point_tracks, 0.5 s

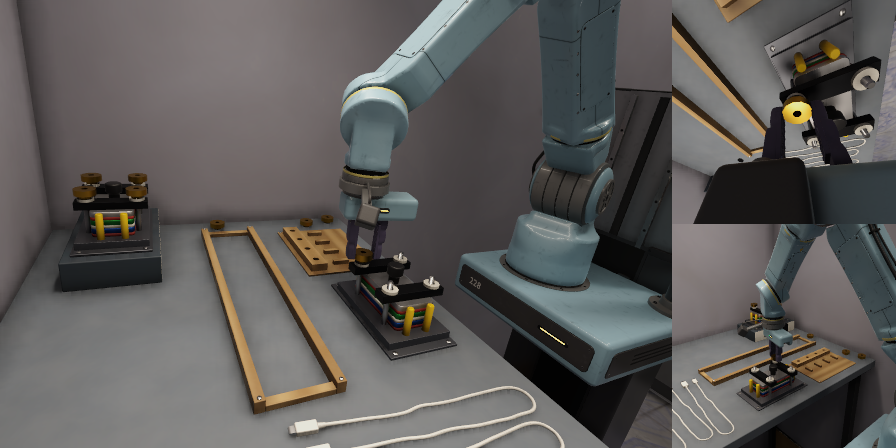R 28 38 569, -11 93 35, 97 2 24, 27. Camera 318, 11 -93 -34
0: (365.3, 168.7, 0.527)
1: (338.4, 248.6, 0.564)
2: (369.2, 248.9, 0.575)

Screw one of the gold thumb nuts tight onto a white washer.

0: (366.4, 165.0, 0.542)
1: (348.5, 238.6, 0.598)
2: (364.2, 248.4, 0.570)
